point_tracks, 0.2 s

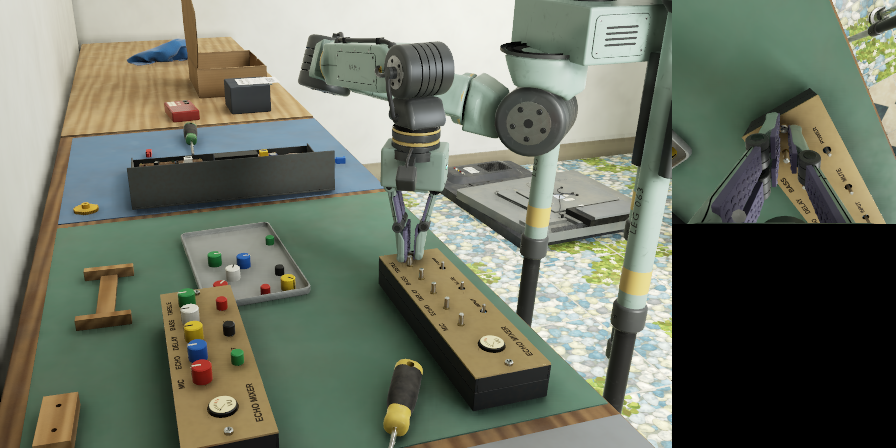R 106 30 982, 1 92 40, 97 10 -23, 8. Base. Camera 487, -1 -92 -40
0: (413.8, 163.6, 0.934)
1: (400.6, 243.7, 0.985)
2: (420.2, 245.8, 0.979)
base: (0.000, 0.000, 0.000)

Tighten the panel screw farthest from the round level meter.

0: (413.8, 163.5, 0.934)
1: (403.5, 243.6, 0.985)
2: (417.3, 245.8, 0.979)
